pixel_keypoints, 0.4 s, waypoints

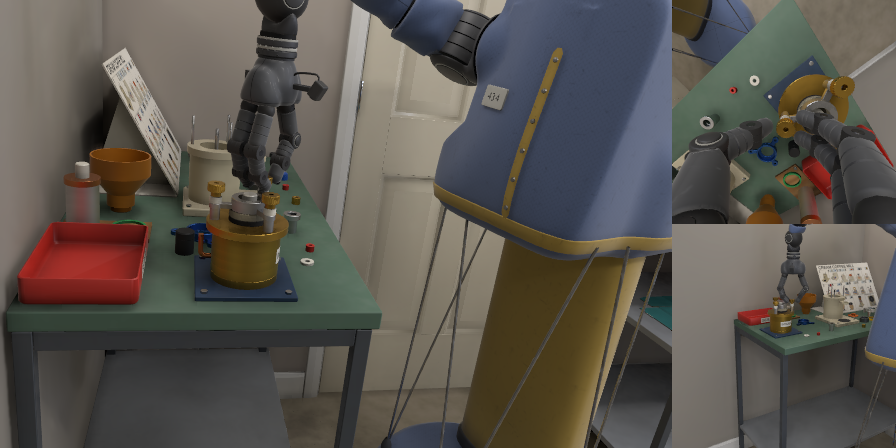R -109 -78 905, -12 94 33, -48 24 -85, 28, tips 0 -26 176, 15 25 178, -15 25 178. Camera 400, 13 -94 -33

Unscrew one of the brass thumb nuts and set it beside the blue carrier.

R435310500436422496422428504t500504500i500495500m500495500
